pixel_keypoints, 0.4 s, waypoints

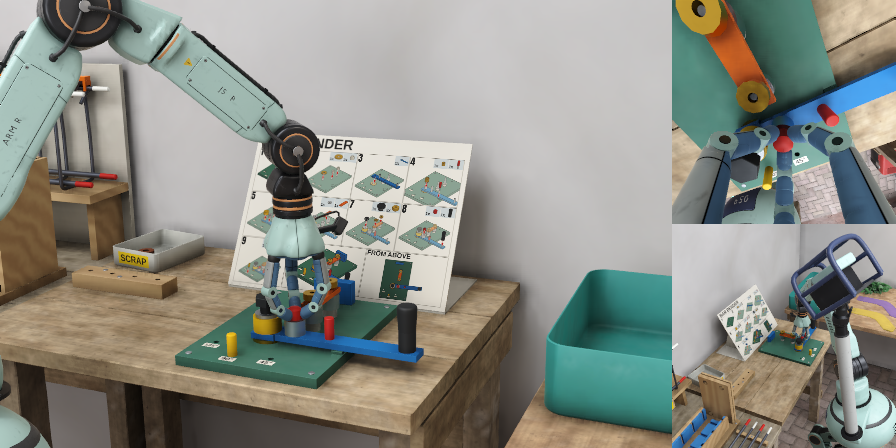R -60 130 1495, 3 97 25, 17 24 -95, 14, tips 0 -14 144, 11 6 145, -16 10 145. Base. Camera 570, -2 -96 -26

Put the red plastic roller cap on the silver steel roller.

R457507499458618495460625503t500504499i493496497m506497499 B500500500
